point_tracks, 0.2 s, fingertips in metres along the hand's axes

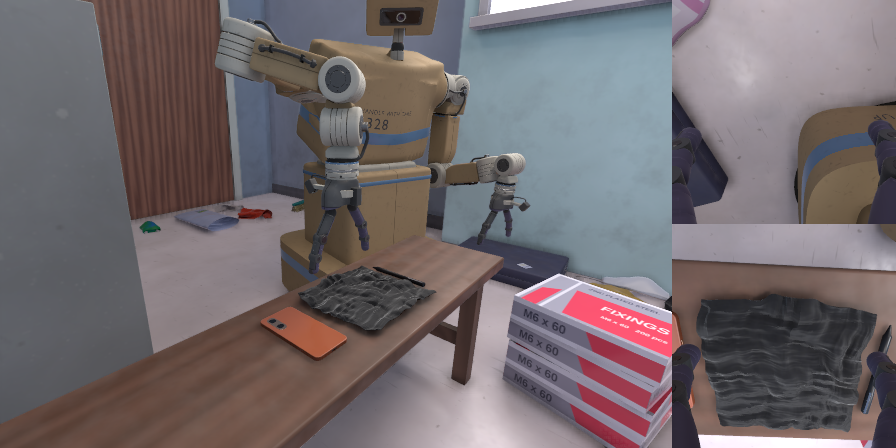R 11 58 674, 0 96 29, 67 -22 71, 126, tips 0 -74 146, 0 74 146. L 517 41 1147, -4 94 34, -85 15 -51, 126, tips 0 75 146, 0 -74 147. Camera 646, 1 -96 -29
0: (340.8, 191.5, 0.639)
1: (313.4, 264.7, 0.622)
2: (363.9, 243.4, 0.726)
3 thumb: (0.000, -0.074, 0.146)
4 index: (0.000, 0.074, 0.146)
10: (501.2, 200.1, 1.106)
11: (479.7, 239.6, 1.109)
12: (507.3, 231.9, 1.184)
13 thumb: (0.000, 0.075, 0.146)
14 index: (0.000, -0.074, 0.147)

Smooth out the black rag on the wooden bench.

0: (347.3, 181.3, 0.622)
1: (319.0, 256.3, 0.605)
2: (369.8, 235.6, 0.709)
3 thumb: (0.000, -0.075, 0.147)
4 index: (0.000, 0.074, 0.147)
10: (501.3, 200.1, 1.106)
11: (479.7, 239.6, 1.109)
12: (507.4, 231.9, 1.184)
